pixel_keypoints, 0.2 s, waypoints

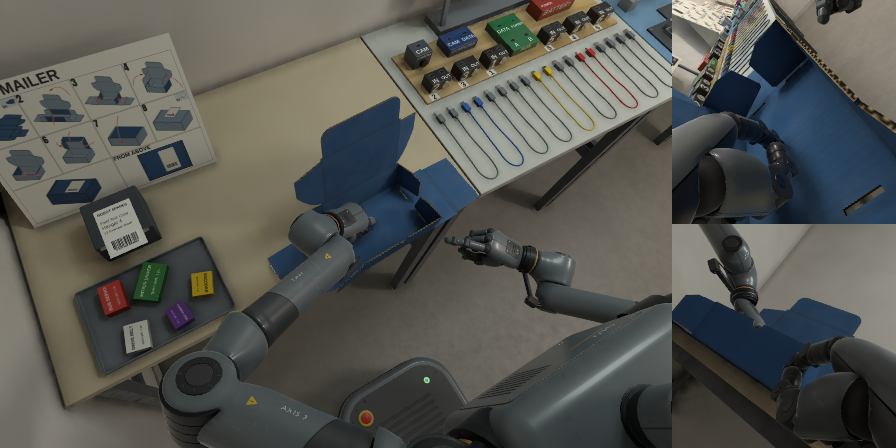R 291 61 1058, -80 0 60, -50 -55 -67, 0, tips 35 77 95, 30 110 120, 6 40 64, -13 38 59. L 29 22 1023, -10 26 96, -79 57 -24, 0, tips 36 -77 94, 30 -110 121, 6 -40 64, -13 -38 60. Base. Camera 1791, 7 -42 -90

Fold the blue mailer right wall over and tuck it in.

R688532607637527568638522565t501501500i500500500m500500500r500500500 L523499505509525502516518503t500500500i499511503m500500500r500500500 B500500500
